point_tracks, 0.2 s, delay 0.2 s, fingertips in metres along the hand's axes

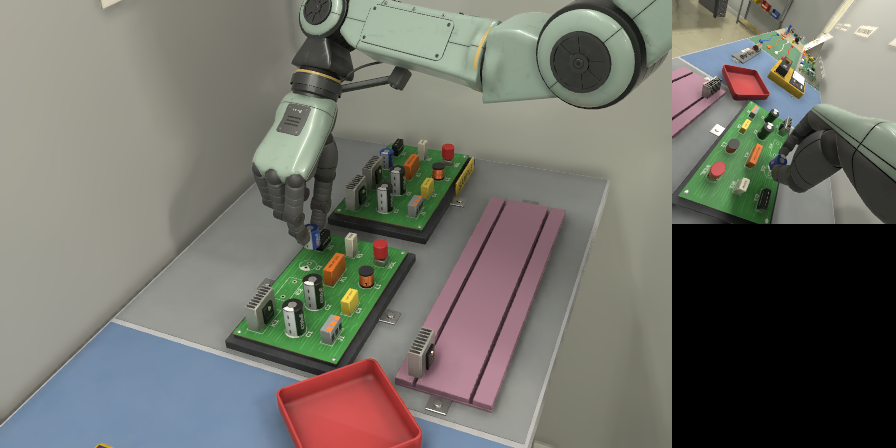R -34 2 927, 7 83 55, -53 50 -68, 6, tips 20 39 148, 21 74 150, 8 54 76, -14 51 68. Base. Camera 603, -7 -83 -56
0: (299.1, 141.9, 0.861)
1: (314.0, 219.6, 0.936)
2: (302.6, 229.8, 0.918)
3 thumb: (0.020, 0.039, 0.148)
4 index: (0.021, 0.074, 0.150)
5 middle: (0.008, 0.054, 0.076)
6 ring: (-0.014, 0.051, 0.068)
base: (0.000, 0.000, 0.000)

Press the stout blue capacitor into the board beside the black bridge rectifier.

0: (294.1, 155.3, 0.874)
1: (306.9, 231.7, 0.948)
2: (299.9, 239.9, 0.933)
3 thumb: (0.021, 0.050, 0.145)
4 index: (0.023, 0.062, 0.147)
6 ring: (-0.014, 0.050, 0.069)
